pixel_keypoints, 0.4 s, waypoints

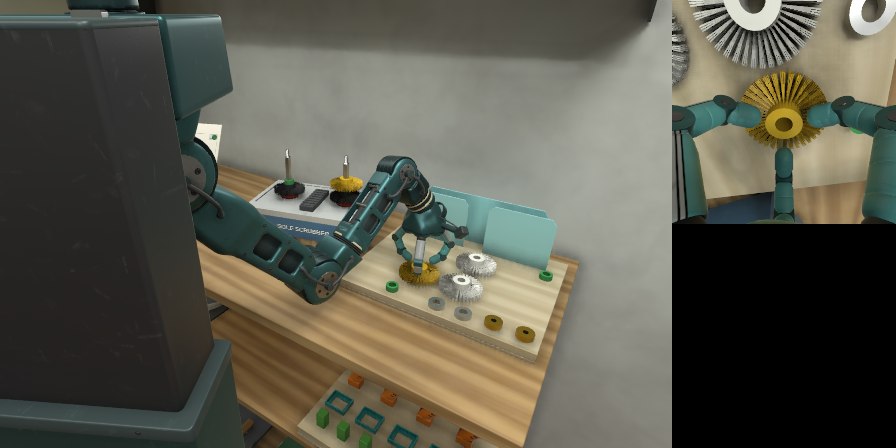R 191 95 947, 1 89 45, -97 11 -21, 47, tips 0 -32 136, 27 16 137, -27 16 137. Base. Camera 1366, 0 -89 -45

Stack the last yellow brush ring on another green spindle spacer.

R587498507595565506568571507t500501500i500500500m500500500 B500500500
